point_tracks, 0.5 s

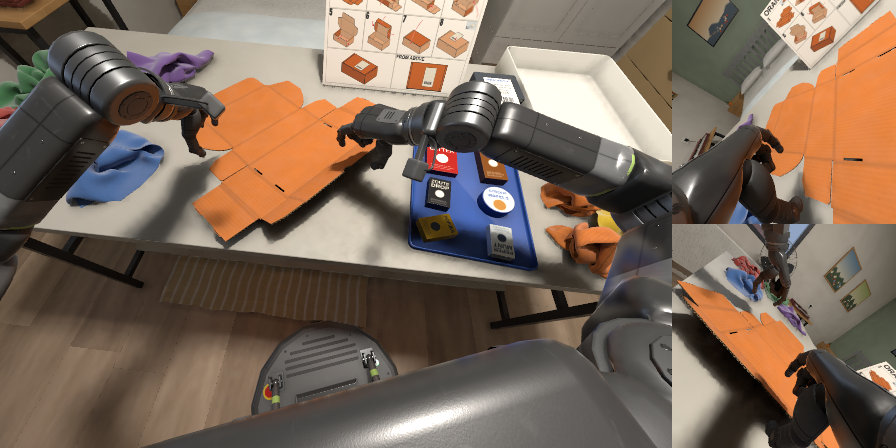R 47 -147 513, -22 24 95, -81 -58 -4, 45, tips 14 6 121, 15 88 122, 6 44 74, -10 40 66, -21 39 60. L -262 -180 497, -15 38 91, -10 91 -40, 45, tips 14 -6 121, 15 -88 122, 6 -44 74, -10 -40 66, -21 -39 60. Base. Camera 1246, 4 -47 -88
0: (379.6, 115.6, 0.399)
1: (369.9, 162.3, 0.514)
2: (345.0, 144.1, 0.512)
3: (0.014, 0.006, 0.121)
4: (0.015, 0.088, 0.122)
5: (0.006, 0.044, 0.074)
6: (-0.010, 0.040, 0.066)
7: (-0.021, 0.039, 0.060)
10: (182.4, 81.6, 0.388)
11: (202.2, 147.6, 0.484)
12: (212.1, 123.3, 0.510)
13: (0.014, -0.006, 0.121)
14: (0.015, -0.088, 0.122)
15: (0.006, -0.044, 0.074)
16: (-0.010, -0.040, 0.066)
17: (-0.021, -0.039, 0.060)
base: (0.000, 0.000, 0.000)

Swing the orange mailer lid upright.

0: (358.1, 95.8, 0.399)
1: (366.4, 144.4, 0.512)
2: (336.1, 137.3, 0.515)
3: (0.015, 0.005, 0.121)
5: (0.006, 0.043, 0.074)
10: (122.2, 128.2, 0.396)
11: (160.5, 175.1, 0.506)
12: (161.5, 146.6, 0.518)
13: (0.015, -0.006, 0.121)
14: (0.015, -0.087, 0.122)
15: (0.006, -0.044, 0.075)
16: (-0.010, -0.040, 0.065)
17: (-0.021, -0.039, 0.059)
